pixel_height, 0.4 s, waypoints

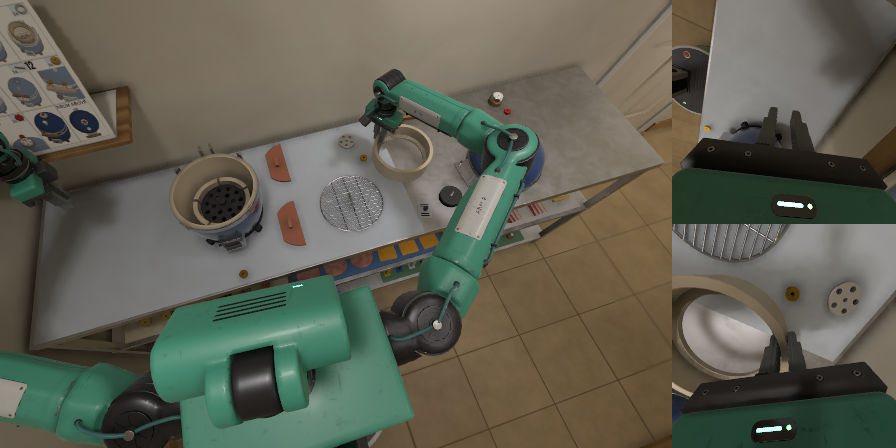R 138 840 704, -2 100 1, -81 -2 59, 11. L -658 658 364, 0 100 -1, -50 1 86, 19. Base. Camera 940, -1 91 41, 100 1 0

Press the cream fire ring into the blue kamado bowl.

R352118216499525498489 L063200282500500500500 B500500500
